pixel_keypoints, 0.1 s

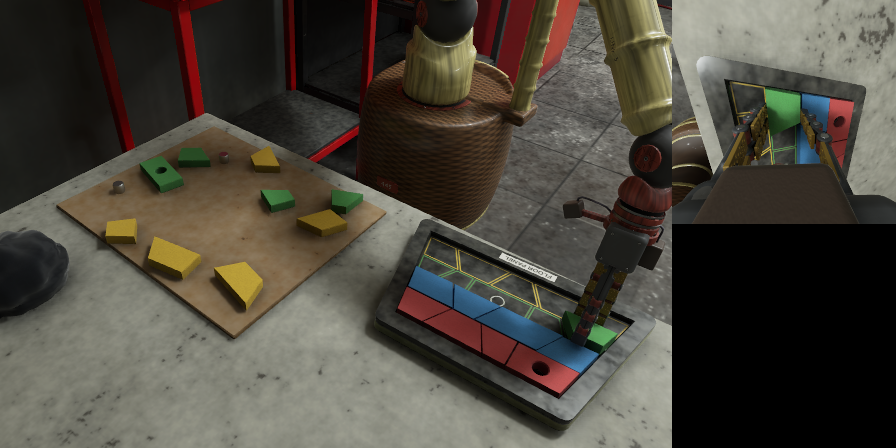R 385 153 857, -15 87 47, -56 32 -76, 50. Base. Camera 709, 2 -77 -64

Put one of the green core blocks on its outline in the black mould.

R778549500753628507740666493 B500500500
